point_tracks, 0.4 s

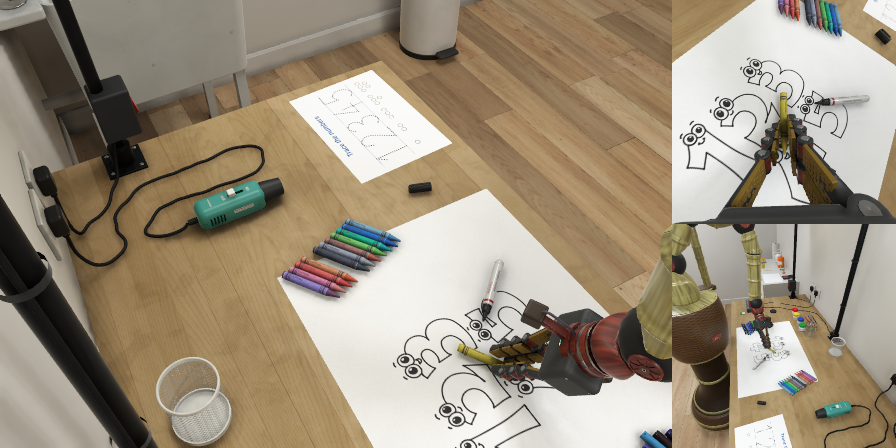R 241 196 896, -33 28 90, 45 -79 41, 12. Camera 835, -4 -67 -74
0: (560.8, 353.9, 0.788)
1: (501.9, 371.7, 0.890)
2: (509.4, 351.9, 0.902)

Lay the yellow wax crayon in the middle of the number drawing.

0: (561.0, 353.9, 0.788)
1: (500.2, 376.4, 0.887)
2: (511.1, 347.8, 0.905)
